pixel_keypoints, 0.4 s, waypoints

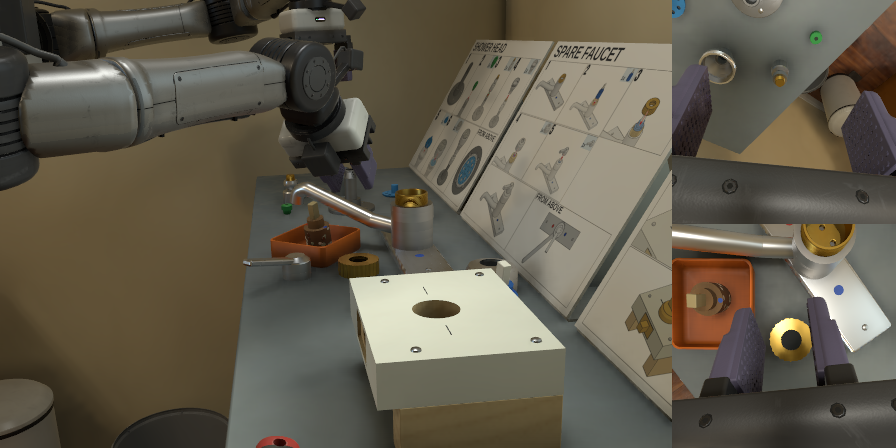R 19 -63 864, 39 54 74, 90 -7 -43, 33. L -32 -241 1142, 8 98 21, -85 18 -50, 94. Camera 294, -4 -96 -26

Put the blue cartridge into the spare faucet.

R564320397555467379602454400 L473164500
